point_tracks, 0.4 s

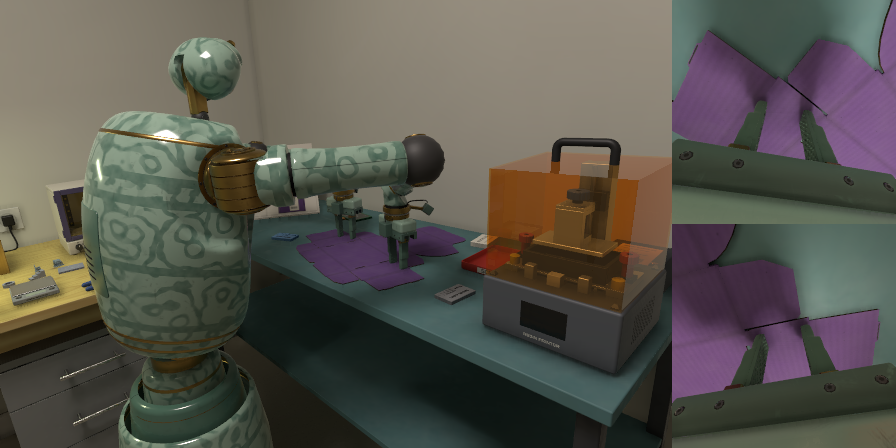R 163 98 1116, 7 96 28, 41 23 -88, 40. L 34 32 1371, 8 95 29, 76 13 -63, 40. Base. Camera 435, -7 -96 -28
0: (395.8, 216.4, 1.083)
1: (391.0, 256.9, 1.143)
2: (403.4, 263.9, 1.090)
10: (342.7, 196.9, 1.336)
11: (352.9, 234.3, 1.352)
12: (338.4, 231.6, 1.390)
base: (0.000, 0.000, 0.000)

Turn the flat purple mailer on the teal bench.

0: (414.7, 213.8, 1.113)
1: (406.9, 254.4, 1.168)
2: (424.9, 259.1, 1.124)
10: (336.5, 200.7, 1.321)
11: (347.7, 237.7, 1.345)
12: (330.3, 236.4, 1.368)
